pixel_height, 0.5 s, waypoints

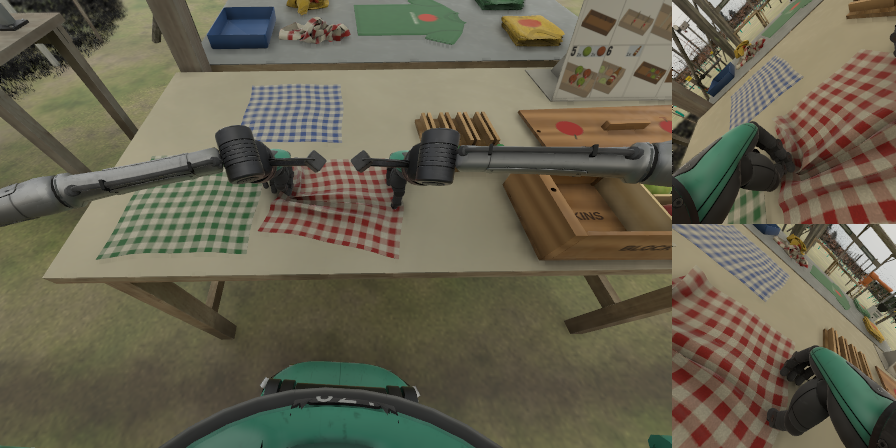R 125 439 377, 0 100 1, 3 -1 100, 50, tips 15 15 124, 21 80 125, 4 79 125, -12 79 122, -28 81 109. L -115 437 381, 0 100 1, -3 1 -100, 0, tips 12 -52 119, 22 -43 121, 5 -60 127, -12 -49 122, -28 -51 109. Base. Head 3 49. Camera 454, -1 83 55, 100 1 0

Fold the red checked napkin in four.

R391192013498500500512t500492501i500504500m500505501r500505500l500505500 L285191013499500500500t507481489i498505498m500514493r500500500l500500500 B500500500
